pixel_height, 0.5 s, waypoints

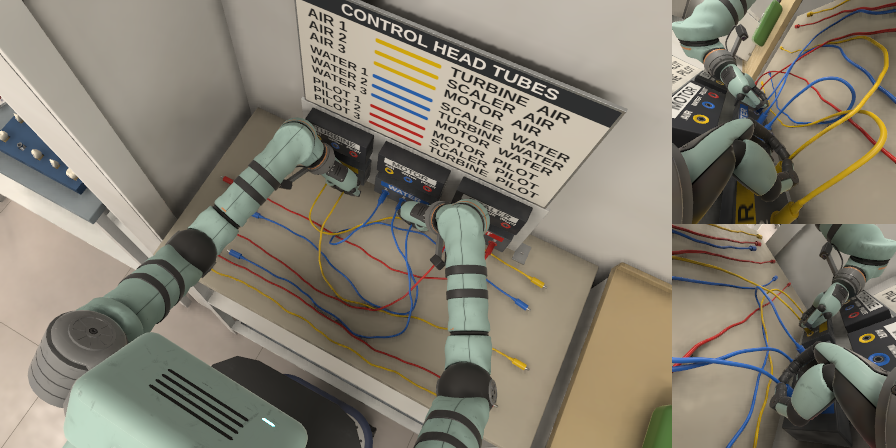R 153 1077 451, 10 98 15, -80 0 60, 0, tips 15 32 90, 16 44 92, 5 38 53. L 10 1073 528, 7 98 17, -92 0 39, 0, tips 15 -32 91, 16 -44 93, 6 -37 53. Base. Camera 1130, -1 92 39, 100 1 0

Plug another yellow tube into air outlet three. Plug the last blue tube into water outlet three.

R413219054500500500500t503519486i505481483m500499501 L346186057500500500500t503479485i505520482m500501501 B500500500
